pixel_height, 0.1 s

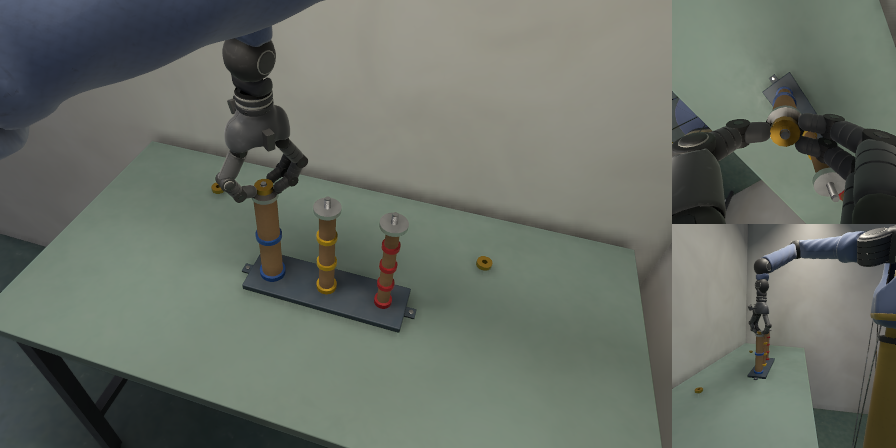R -120 606 688, 0 100 0, 83 0 55, 29, tips 0 -26 159, 15 26 160, -15 25 160. Base. Camera 859, 2 71 71, 100 -2 0

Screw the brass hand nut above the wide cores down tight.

R263189252500508500498t500498500i500496500m500495500 B500500500
